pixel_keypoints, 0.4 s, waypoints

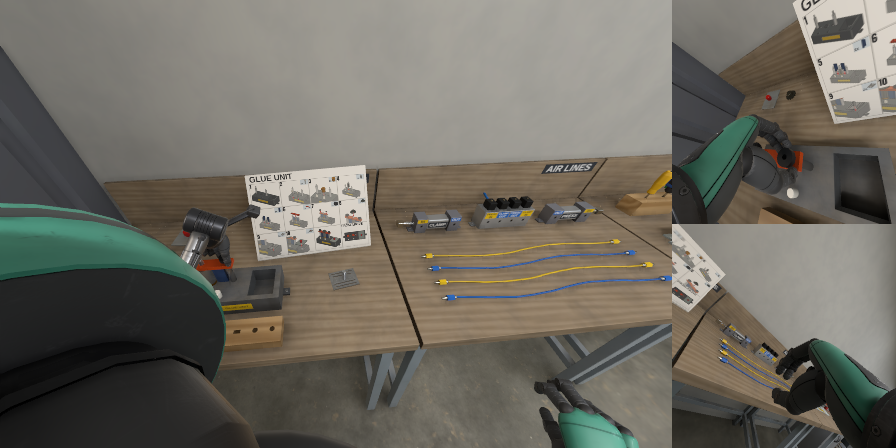R 345 293 400, 31 13 94, 11 -99 10, 19, tips 15 30 124, 24 64 125, 6 64 125, -10 40 66, -22 39 59. L -307 92 675, 0 77 64, 63 50 -60, 28, tips 15 -25 124, 24 -68 125, 6 -67 125, -10 -40 66, -22 -39 59. Base. Head 34 40. Camera 667, 0 -77 -64

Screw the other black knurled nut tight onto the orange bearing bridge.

R759849501708787500709744501r500500500l500500500 L375499502388554506390543496t500492499i499503500m500505499r500500499l501500499 B500500500 E500500
